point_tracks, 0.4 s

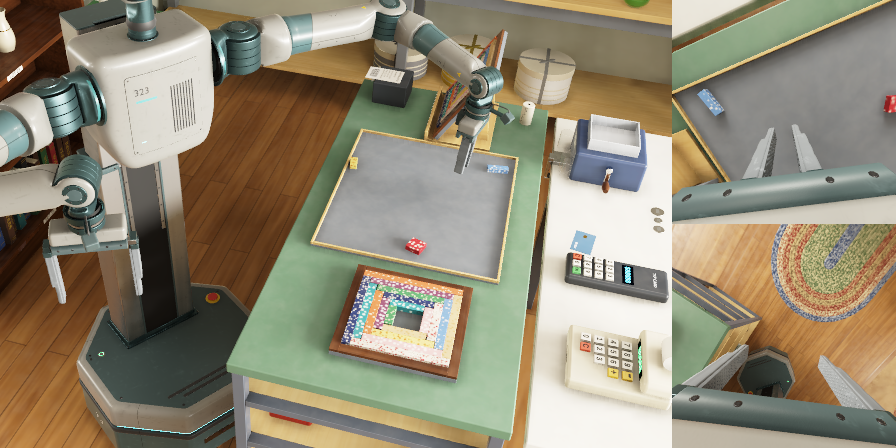R -443 125 1484, -5 76 65, -98 9 -19, 128. L 342 -160 2145, -12 75 65, -47 53 -71, 29. Base. Camera 1341, 4 -76 -64
0: (89.8, 242.0, 1.406)
1: (139.8, 285.4, 1.497)
2: (58.5, 294.0, 1.470)
10: (471.2, 127.6, 2.068)
11: (457.6, 168.6, 2.128)
12: (464.1, 159.9, 2.163)
base: (0.000, 0.000, 0.000)

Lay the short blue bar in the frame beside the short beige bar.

0: (89.9, 242.1, 1.406)
1: (139.9, 285.3, 1.498)
2: (58.6, 294.0, 1.470)
10: (495.9, 116.2, 2.141)
11: (487.4, 157.3, 2.200)
12: (488.0, 147.5, 2.237)
